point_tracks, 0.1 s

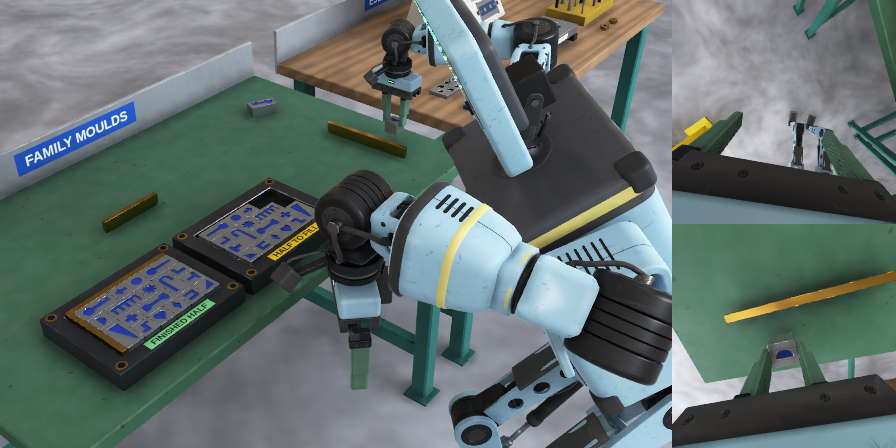R 143 -257 1999, 0 82 57, -80 -34 49, 35. L 21 154 1038, 0 82 57, -12 -57 81, 110. Base. Camera 997, 0 -82 -57
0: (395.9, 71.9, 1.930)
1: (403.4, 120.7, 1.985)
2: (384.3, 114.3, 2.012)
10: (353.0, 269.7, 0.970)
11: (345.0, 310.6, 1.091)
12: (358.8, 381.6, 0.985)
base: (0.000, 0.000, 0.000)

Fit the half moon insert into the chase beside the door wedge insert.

0: (389.2, 63.2, 1.893)
1: (390.7, 111.1, 1.957)
2: (383.7, 108.8, 1.967)
10: (353.0, 270.3, 0.969)
11: (345.0, 311.2, 1.091)
12: (358.8, 382.2, 0.985)
